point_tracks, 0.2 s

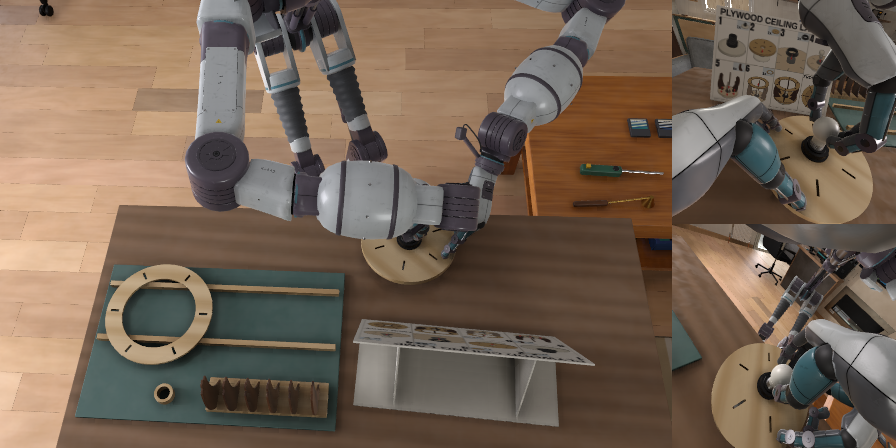R 166 -1 1464, 4 51 86, -39 -78 48, 35, tips 21 32 153, 34 87 155, 9 87 154. L 239 10 1520, -60 51 62, -20 -84 51, 81, tips 22 14 152, 23 -121 155, 8 -54 93. Base. Camera 1394, -4 -51 -86
0: (413.9, 192.6, 1.361)
1: (416.1, 232.6, 1.450)
2: (405.0, 212.9, 1.477)
3: (0.021, 0.032, 0.153)
4: (0.034, 0.087, 0.155)
5: (0.009, 0.087, 0.154)
10: (477.6, 199.5, 1.446)
11: (433.3, 209.3, 1.546)
12: (445.5, 246.5, 1.494)
13: (0.022, 0.014, 0.152)
14: (0.023, -0.121, 0.155)
15: (0.008, -0.054, 0.093)
base: (0.000, 0.000, 0.000)

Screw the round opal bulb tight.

0: (412.9, 192.7, 1.360)
1: (410.7, 230.5, 1.453)
2: (408.7, 215.1, 1.474)
3: (0.024, 0.054, 0.146)
4: (0.032, 0.075, 0.152)
5: (0.008, 0.077, 0.150)
10: (477.4, 200.8, 1.448)
11: (433.1, 210.0, 1.548)
12: (445.2, 247.2, 1.498)
13: (0.022, 0.013, 0.152)
14: (0.020, -0.118, 0.155)
